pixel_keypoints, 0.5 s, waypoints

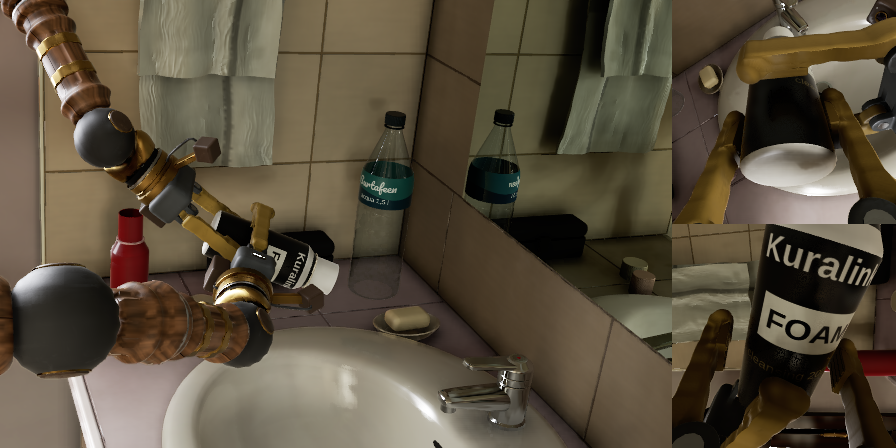R -113 26 1273, -4 -45 89, -43 81 39, 82. L -126 21 1269, 73 59 35, 5 46 -89, 60. Camera 790, 10 -92 -39

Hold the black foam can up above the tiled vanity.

R407599502422493507401560497 L328436499400543503402503496
